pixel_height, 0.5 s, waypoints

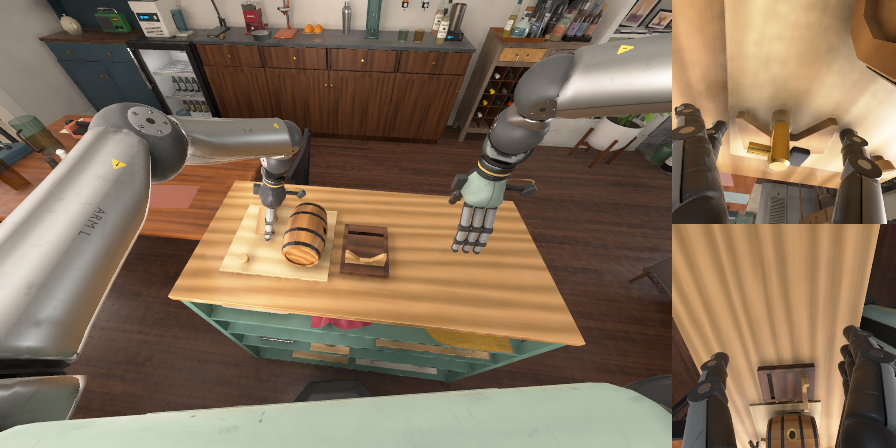R 296 432 364, 0 100 0, -11 0 -99, 126, tips 0 -75 145, 23 74 147, 0 74 147, -23 74 147. L -216 581 507, -27 96 -2, 9 1 -100, 126, tips 0 76 145, 23 -96 135, 0 -74 146, -23 -102 129. Base. Camera 606, 0 77 64, 100 0 0

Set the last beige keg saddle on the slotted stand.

R459220174t500500500i500500500m500500500r500500500 L269216025501501499491t500491500i500493494m500509500r500500501 B500500500
